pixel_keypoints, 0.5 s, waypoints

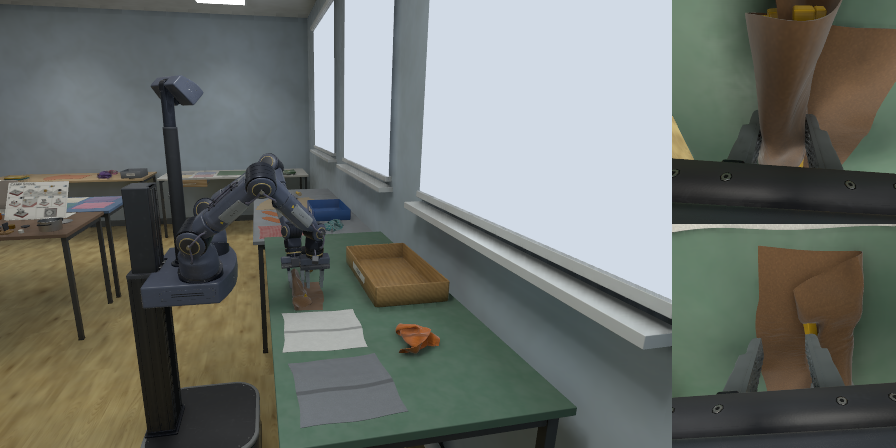R -83 233 1573, -1 94 35, -98 5 -17, 40. L -161 251 1675, 10 99 -3, 98 -9 17, 37. Base. Camera 688, 0 -97 -25

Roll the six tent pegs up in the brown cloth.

R469544491481582496462587496 L463546502466589500455588500 B500500500
